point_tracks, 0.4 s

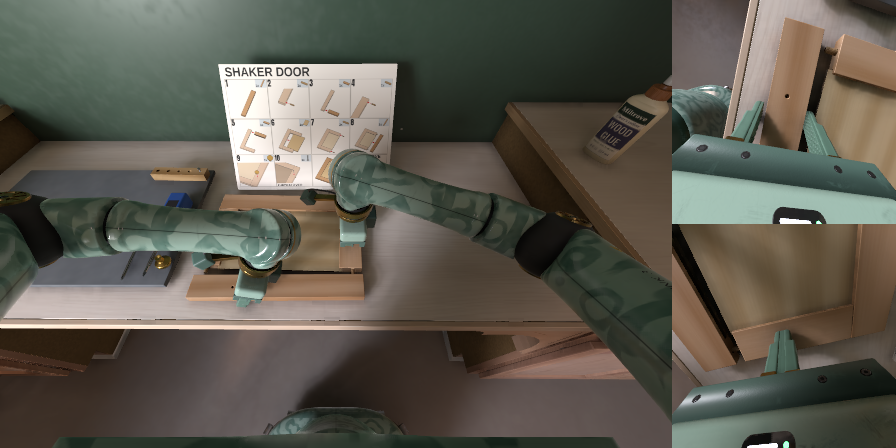R 31 36 571, -1 53 85, 0 -85 53, 0. L -186 130 520, -42 54 72, -1 -80 60, 56. Base. Head 0 53. Camera 1270, 0 -60 -80
0: (351.8, 208.2, 0.469)
1: (348.6, 242.8, 0.566)
2: (348.4, 235.1, 0.576)
10: (256.6, 260.5, 0.433)
11: (248.7, 269.2, 0.542)
12: (241.1, 304.0, 0.497)
base: (0.000, 0.000, 0.000)
head: (0.000, 0.922)

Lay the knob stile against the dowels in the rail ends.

0: (353.0, 200.5, 0.454)
1: (349.4, 237.5, 0.550)
2: (349.2, 229.7, 0.560)
10: (253.3, 253.3, 0.412)
11: (245.9, 263.7, 0.521)
12: (237.7, 299.6, 0.476)
